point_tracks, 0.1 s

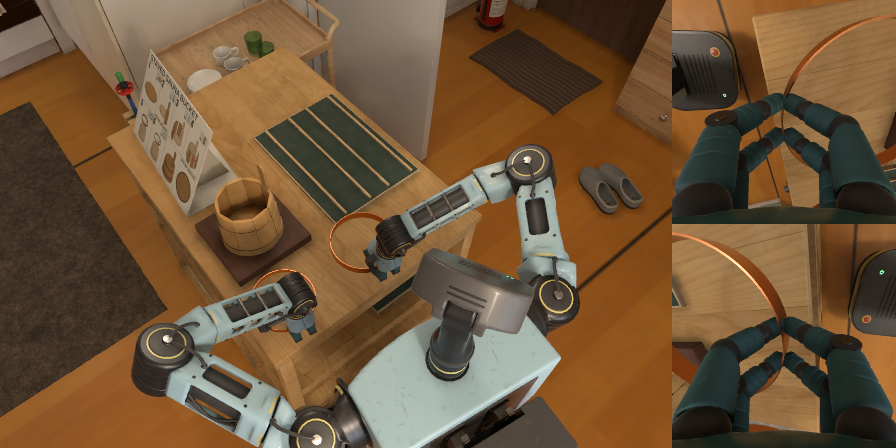R 109 104 1413, -8 36 93, 48 83 -29, 0, tips 19 -5 131, 19 6 131, -19 5 130, -19 -6 130. L -90 240 1334, -3 45 89, -49 -79 38, 0, tips 19 5 130, 19 -6 130, -19 -6 130, -19 6 130. Base. Camera 1328, -5 -57 -82
0: (386.1, 249.1, 1.302)
1: (376.4, 261.0, 1.416)
2: (380.3, 267.8, 1.410)
3: (0.019, -0.005, 0.131)
4: (0.019, 0.006, 0.131)
5: (-0.019, 0.005, 0.130)
6: (-0.019, -0.006, 0.130)
10: (295.3, 308.3, 1.227)
11: (295.3, 320.6, 1.338)
12: (299.2, 327.8, 1.330)
13: (0.019, 0.005, 0.130)
14: (0.019, -0.006, 0.130)
15: (-0.019, -0.006, 0.130)
16: (-0.019, 0.006, 0.130)
base: (0.000, 0.000, 0.000)

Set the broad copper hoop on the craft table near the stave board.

0: (385.7, 252.5, 1.318)
1: (376.1, 263.6, 1.433)
2: (380.0, 270.4, 1.427)
3: (0.020, 0.019, 0.116)
4: (0.017, -0.029, 0.105)
5: (-0.021, -0.027, 0.106)
6: (-0.021, 0.031, 0.099)
10: (295.5, 310.5, 1.242)
11: (295.4, 322.1, 1.353)
12: (299.2, 329.3, 1.346)
13: (0.019, -0.020, 0.113)
14: (0.018, 0.028, 0.104)
15: (-0.021, 0.028, 0.104)
16: (-0.021, -0.027, 0.105)
